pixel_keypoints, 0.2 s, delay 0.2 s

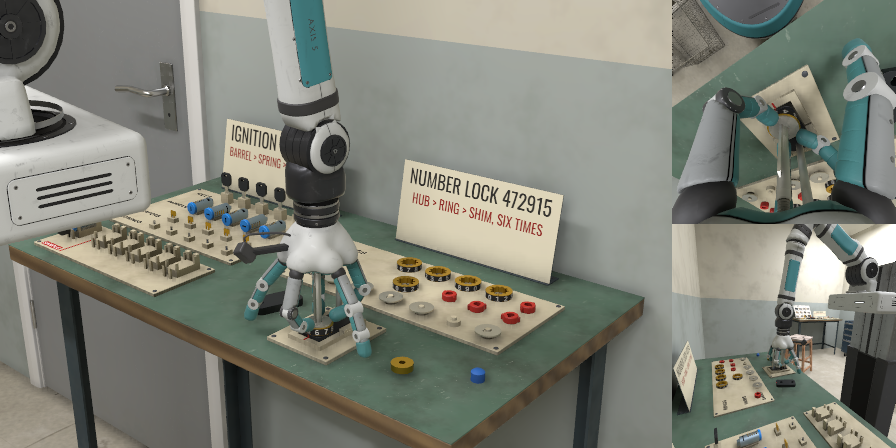R -23 134 1266, 2 93 36, 58 -30 76, 30, tips 0 -24 132, 94 -31 143, 14 18 132, -13 18 133, -93 -30 143. Base. Camera 593, -1 -94 -35

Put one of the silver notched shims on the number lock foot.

R480521499469655497494631501t500495500i502499499m503505500r497505500l498499499 B500500500
